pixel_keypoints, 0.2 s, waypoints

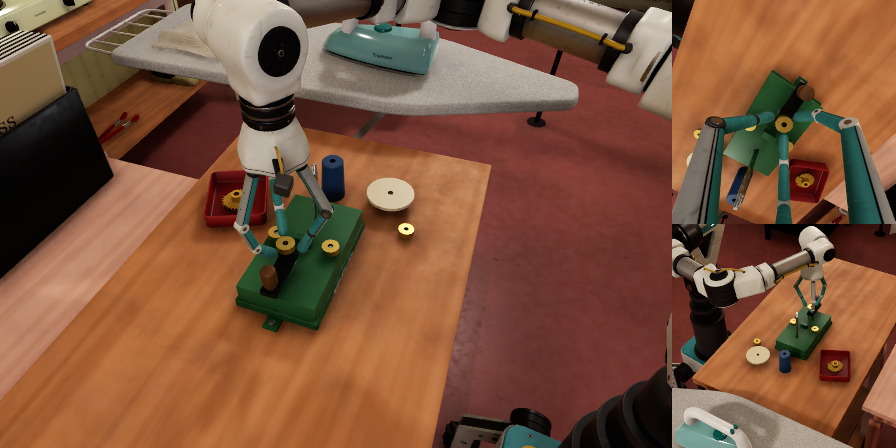R -72 25 667, 1 71 70, -96 -19 21, 35, tips 0 -23 199, 20 12 199, -21 12 199. Camera 598, -1 -71 -70

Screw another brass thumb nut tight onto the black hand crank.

R441431504469534503430523503t500500500i500500500m501500500
